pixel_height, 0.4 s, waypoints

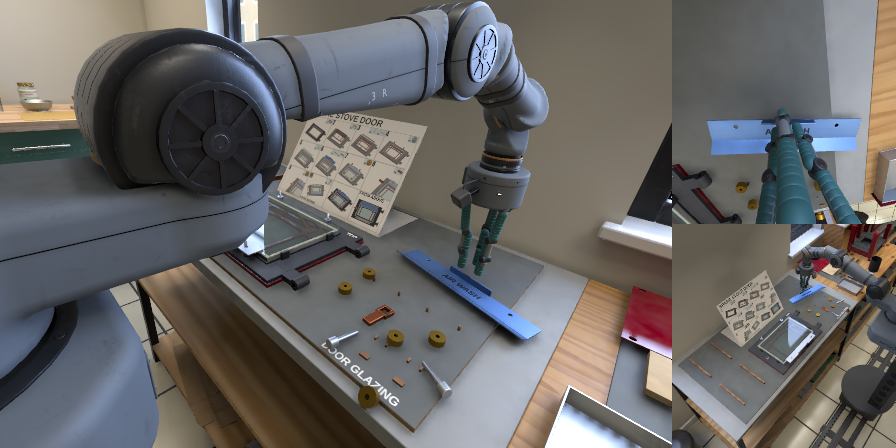R 300 332 563, 3 100 3, 96 -2 -27, 25. Base. Camera 385, 3 43 90, 100 -7 0

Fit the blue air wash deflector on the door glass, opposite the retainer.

R470262057497500503501 B500500500
